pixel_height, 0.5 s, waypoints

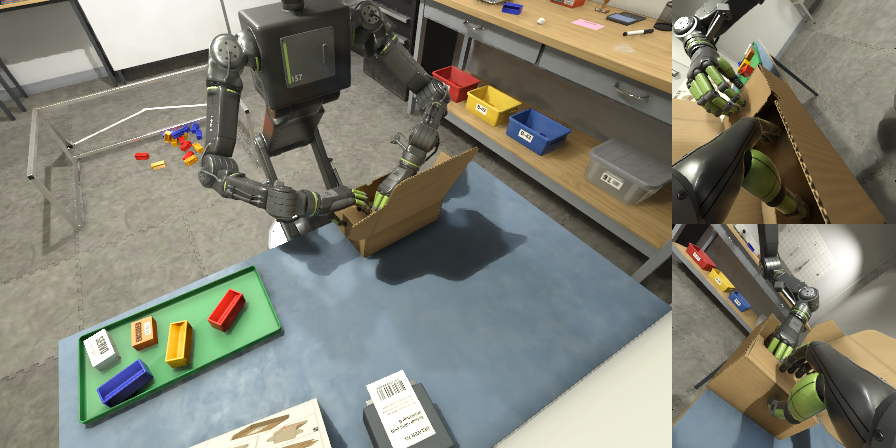R 13 682 641, 45 89 5, 74 -40 54, 46, tips 17 19 124, 21 76 125, 4 83 125, -12 82 121, -28 84 109. L 132 747 721, 10 97 -21, 86 2 50, 96, tips 14 15 122, 19 -105 124, 1 -104 125, -13 -107 121, -28 -104 103. Base. Camera 760, -3 74 67, 100 4 0

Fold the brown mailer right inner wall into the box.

R351223050480507520504t497498500i500505500m500498500r500496500l500496500 L390211000503501498494t501496502i502500501m502498501r500499500l500499500 B500500500
